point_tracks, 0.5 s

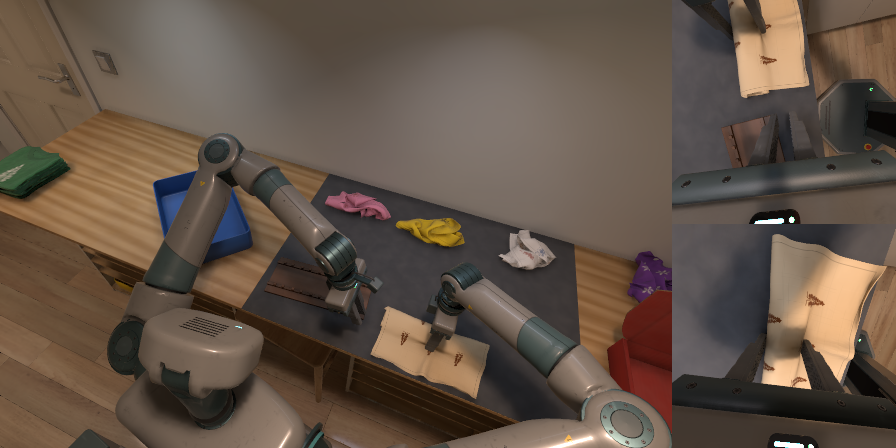R 261 299 963, -4 67 74, -39 67 -63, 59. L 58 234 922, 23 67 71, -40 73 -56, 19. Base. Camera 1820, 3 -67 -74
0: (444.1, 312.7, 0.875)
1: (435.5, 322.0, 0.988)
2: (428.9, 347.7, 0.938)
10: (348.0, 289.1, 0.837)
11: (354.8, 321.0, 0.911)
12: (360.4, 307.7, 0.933)
base: (0.000, 0.000, 0.000)

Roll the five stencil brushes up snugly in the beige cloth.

0: (443.9, 312.5, 0.875)
1: (435.2, 322.9, 0.986)
2: (429.2, 346.3, 0.941)
